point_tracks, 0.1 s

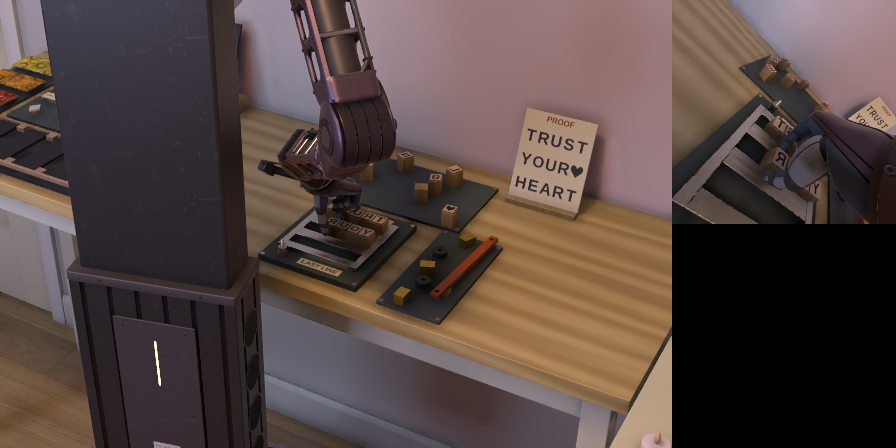R -4 -3 1876, 3 85 52, 53 -46 72, 20, tips 13 16 105, 13 60 106, 5 37 56, -8 35 50, -19 34 45. Base. Camera 1858, -1 -85 -53
0: (330.5, 157.9, 1.813)
1: (326.5, 226.6, 1.861)
2: (339.1, 215.8, 1.890)
3: (0.013, 0.016, 0.105)
4: (0.013, 0.060, 0.106)
5: (0.005, 0.037, 0.056)
6: (-0.008, 0.035, 0.050)
7: (-0.019, 0.034, 0.045)
base: (0.000, 0.000, 0.000)

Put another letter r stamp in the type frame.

0: (330.5, 157.9, 1.813)
1: (326.7, 226.5, 1.862)
2: (338.9, 216.2, 1.889)
3: (0.013, 0.018, 0.105)
5: (0.005, 0.037, 0.061)
6: (-0.008, 0.034, 0.052)
7: (-0.019, 0.033, 0.048)
